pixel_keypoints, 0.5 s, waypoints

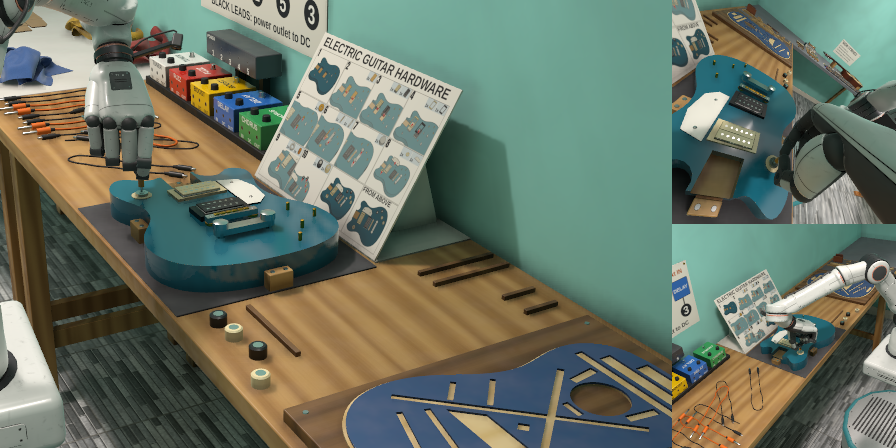R -331 -76 1734, -2 93 38, 28 36 -89, 0, tips 24 58 154, 27 74 156, 9 61 97, -14 57 87, -30 57 78. Base. Camera 1520, 2 -91 -41

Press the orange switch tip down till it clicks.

R299342504t502513493i503487491m500501498r499502498l500500498 B500500500
